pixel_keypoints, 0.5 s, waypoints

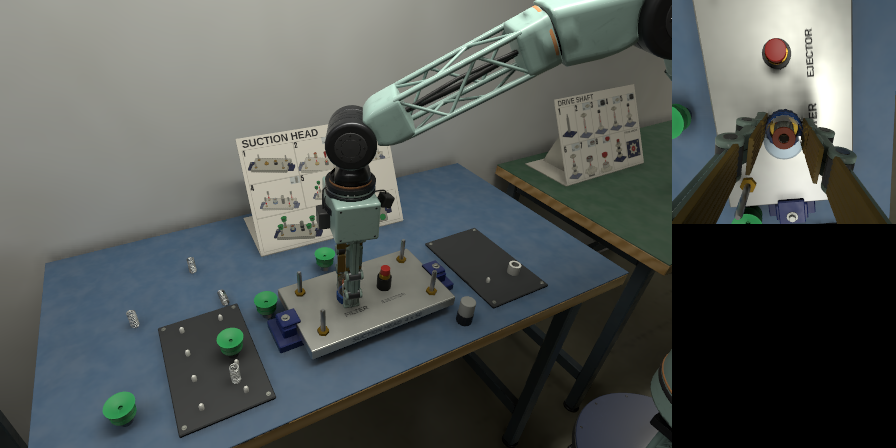R 25 134 910, 0 82 57, 22 56 -80, 46. Base. Camera 707, 1 -82 -57

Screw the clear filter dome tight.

R512526499517582491503605506 B500500500
